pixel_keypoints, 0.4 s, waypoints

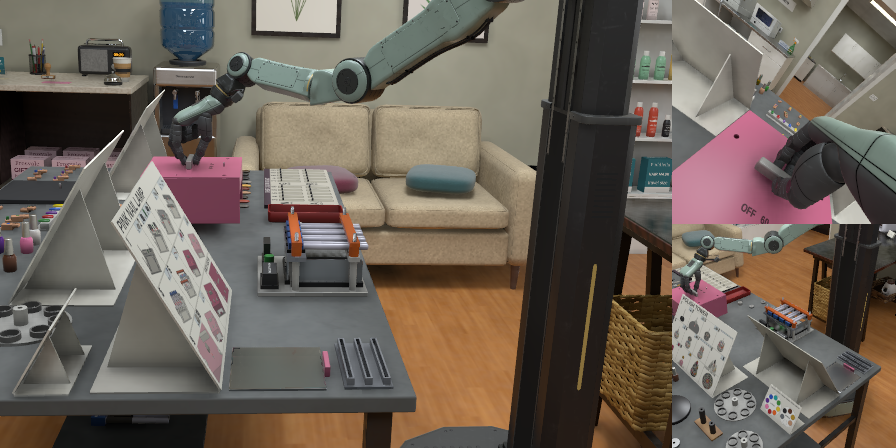R -369 -168 2030, -9 96 27, -99 -7 -10, 8, tips 20 43 148, 31 70 150, 8 70 150, -13 50 68. Base. Camera 577, 4 -96 -27

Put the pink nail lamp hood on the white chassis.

R356304494358376494350374494t503524491i497487495m499489495r500500500 B500500500
